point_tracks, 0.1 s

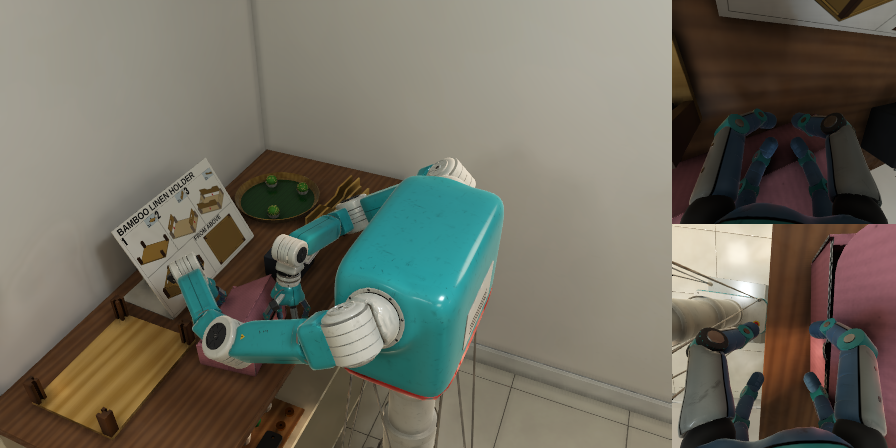R -128 258 1607, -7 90 42, -44 -41 80, 69, tips 0 -41 123, 42 0 123, 0 41 123, -42 0 124. L -341 223 1704, 11 52 85, -35 -77 52, 25, tips 0 20 123, 20 0 123, 0 -19 123, -19 0 123. Base. Camera 1261, -2 -80 -60
0: (287.3, 282.9, 1.557)
1: (292.2, 332.6, 1.572)
2: (279.0, 314.0, 1.643)
3: (0.000, -0.041, 0.123)
4: (0.042, 0.000, 0.123)
5: (0.000, 0.041, 0.123)
6: (-0.042, 0.000, 0.124)
10: (197.3, 285.3, 1.603)
11: (208.3, 297.6, 1.716)
12: (212.5, 311.6, 1.692)
13: (0.000, 0.020, 0.123)
14: (0.020, 0.000, 0.123)
15: (0.000, -0.019, 0.123)
16: (-0.019, 0.000, 0.123)
base: (0.000, 0.000, 0.000)

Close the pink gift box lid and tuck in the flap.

0: (282.0, 280.5, 1.559)
1: (286.8, 330.5, 1.573)
2: (272.9, 311.0, 1.647)
4: (0.042, 0.000, 0.124)
5: (0.000, 0.046, 0.123)
10: (197.9, 285.7, 1.603)
11: (208.7, 297.4, 1.718)
12: (213.1, 312.4, 1.692)
14: (0.019, 0.000, 0.123)
15: (0.000, -0.022, 0.123)
16: (-0.019, 0.000, 0.124)
